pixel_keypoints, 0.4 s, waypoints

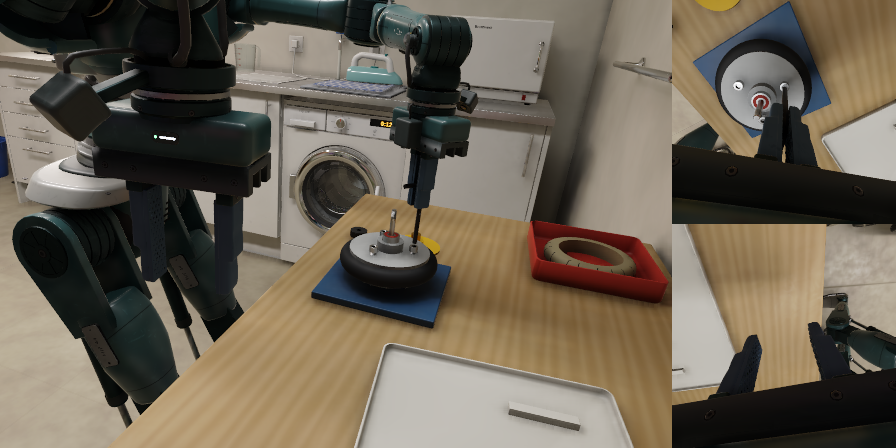R -112 34 363, -8 92 38, -98 -15 15, 49. L 118 -37 675, -7 92 38, 49 36 -79, 5. Base. Camera 371, 6 -92 -38

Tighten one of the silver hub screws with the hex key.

R347329499 L595334498591462511577460484 B500500500
